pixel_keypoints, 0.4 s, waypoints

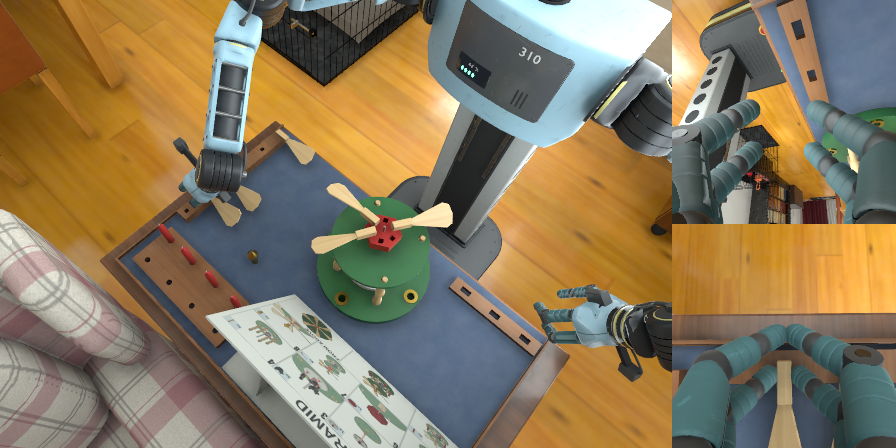R -286 -82 948, -41 3 91, 68 -65 33, 0, tips 19 -5 130, 19 8 131, -19 12 131, -19 -12 132. L 375 147 759, -22 4 98, -90 39 -21, 33, tips 19 24 131, 19 -25 131, -19 -25 131, -19 24 131. Base. Camera 884, 3 -44 -90

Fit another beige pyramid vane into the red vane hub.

R410389386384428386390415389t500502499i500496498m500493498r500507498 L776646500705639499731616501t500500500i500499500m500500500r500501500 B500500500
